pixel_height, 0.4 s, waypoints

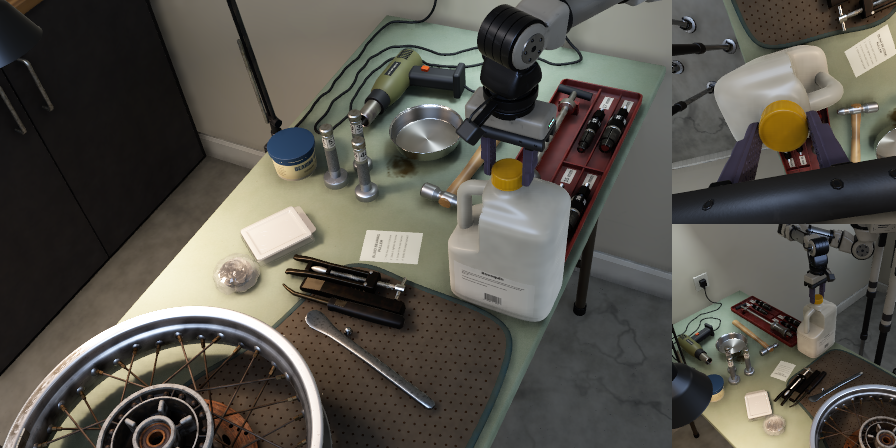R 134 764 792, 0 100 1, -85 0 53, 47. Camera 1031, -11 72 68, 99 15 0

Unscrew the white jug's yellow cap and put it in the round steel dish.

R508174257500487500490
